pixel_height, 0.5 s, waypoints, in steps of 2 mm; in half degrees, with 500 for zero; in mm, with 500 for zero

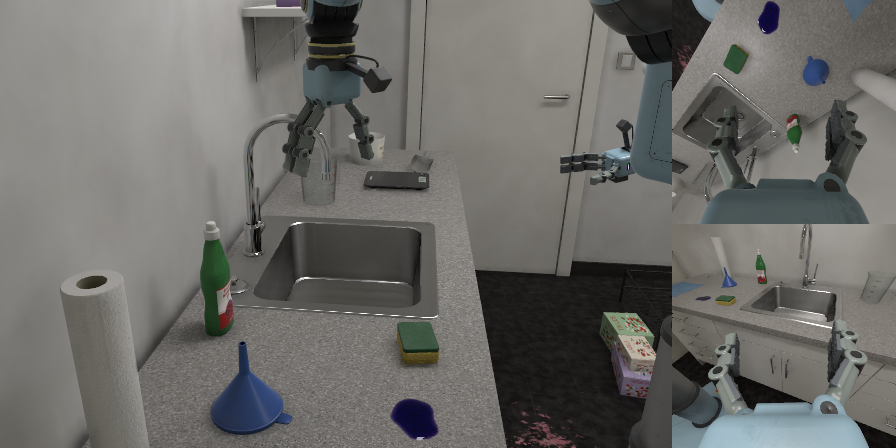R 583 422 1392, -96 15 -22, -23 -3 97, 104. L -6 237 822, 0 100 0, -80 0 -60, 104. Camera 1537, 0 37 93, 100 1 0

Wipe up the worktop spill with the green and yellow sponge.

L328171645502509503500
